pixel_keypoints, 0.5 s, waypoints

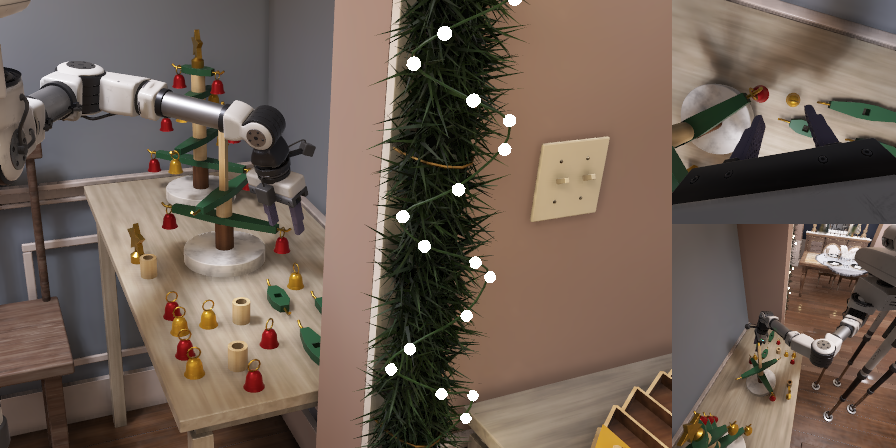R -100 -2 1598, 14 78 61, 80 27 -53, 56. Base. Camera 800, 4 -91 -41

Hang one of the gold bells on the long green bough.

R449471525447534522473553518 B500500500
